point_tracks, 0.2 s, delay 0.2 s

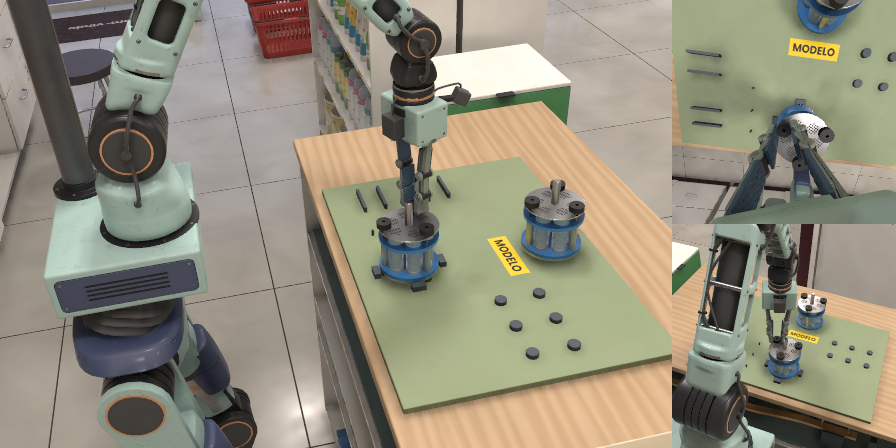R 130 -45 1294, 6 82 56, 56 44 -70, 22. Base. Camera 832, -7 -82 -56
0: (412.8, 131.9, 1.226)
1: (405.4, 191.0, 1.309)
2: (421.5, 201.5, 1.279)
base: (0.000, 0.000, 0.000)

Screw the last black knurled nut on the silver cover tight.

0: (412.8, 131.7, 1.226)
1: (403.6, 189.3, 1.313)
2: (423.5, 202.9, 1.275)
